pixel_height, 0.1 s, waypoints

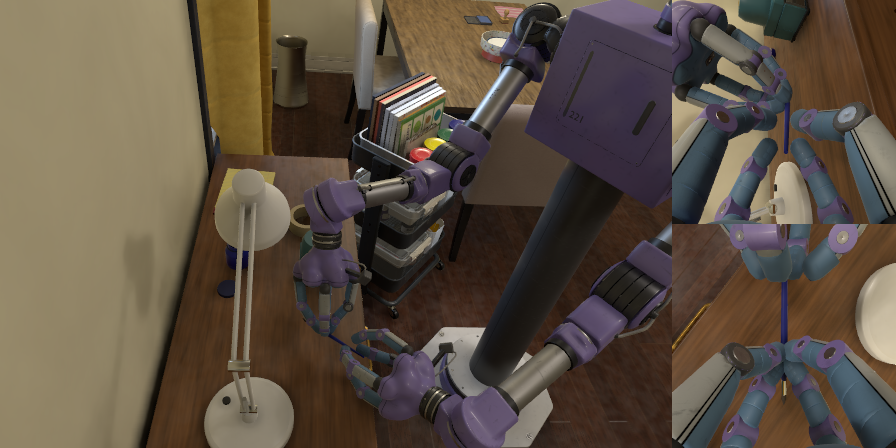R 44 859 610, 4 89 -45, -100 6 3, 0, tips 0 -9 180, 12 0 180, 0 11 179, -12 1 179. L 106 843 538, -67 28 69, 71 53 47, 27, tips 0 23 179, 23 0 179, 0 -23 179, -23 0 179. Camera 926, 5 68 73, 100 -8 0

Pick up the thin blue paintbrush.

R325325066500500500499t500507496i489500494m499490495r510499495 L355351083500500500490t500495500i494500500m500506500r506500500
